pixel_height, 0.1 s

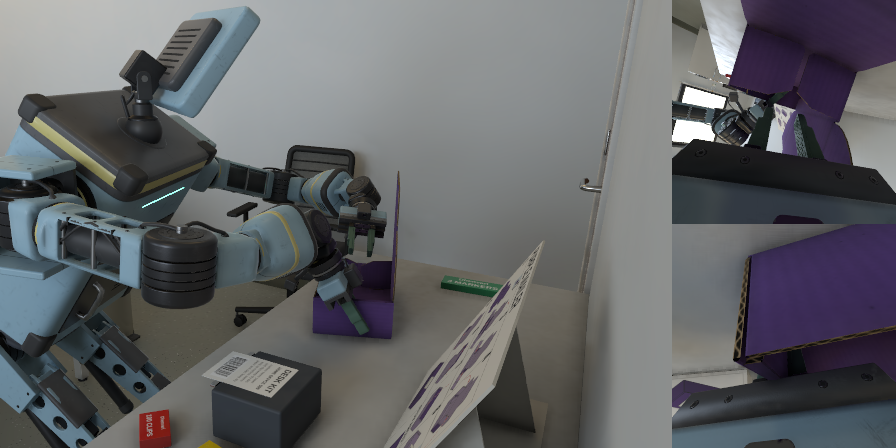R 67 485 950, 53 85 -5, 10 -1 100, 10. L 70 414 1177, -6 39 -92, 99 10 -2, 31. Base. Camera 510, 1 29 96, 100 -4 0

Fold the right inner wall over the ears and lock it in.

R362325022500500497499 L360236108517474529493 B500500500
